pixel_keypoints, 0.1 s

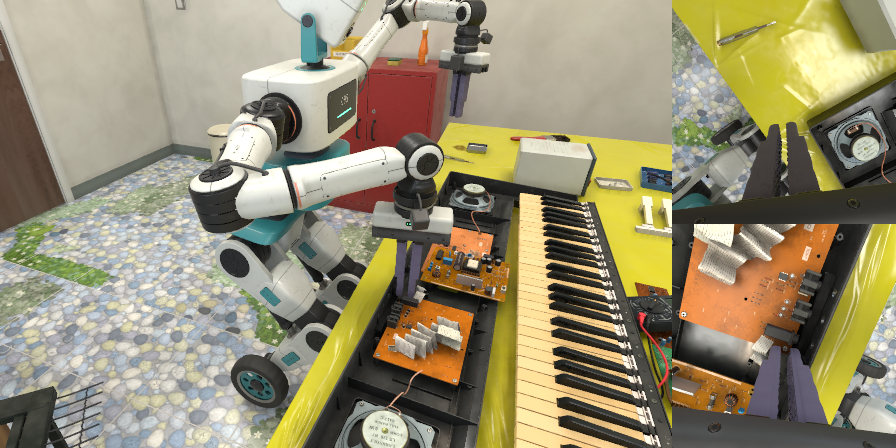R 130 120 755, 1 87 50, -97 -11 20, 10. L 353 -329 1192, 0 87 50, 69 36 -63, 8. Base. Camera 516, 0 -87 -50

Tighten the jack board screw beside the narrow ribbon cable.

R571512500577594505556595495 L625268500623334498613331502 B500500500
